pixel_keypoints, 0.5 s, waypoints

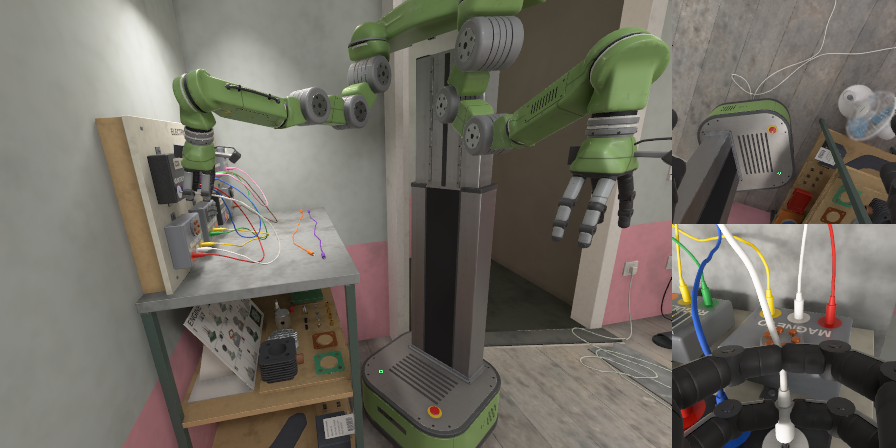R -341 -68 762, -22 81 55, 17 59 -79, 0, tips 18 -6 130, 18 5 130, -18 10 129, -18 -10 129. L 436 5 513, 7 96 29, -86 20 -47, 126, tips 18 74 147, 18 -74 147, -18 -74 147, -18 74 147. Base. Camera 1199, -7 -96 -28

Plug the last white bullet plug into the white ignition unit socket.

R355385487357450488355456487t500518486i500473477m500473480r500527480 L766396499732517499771491499 B500500500
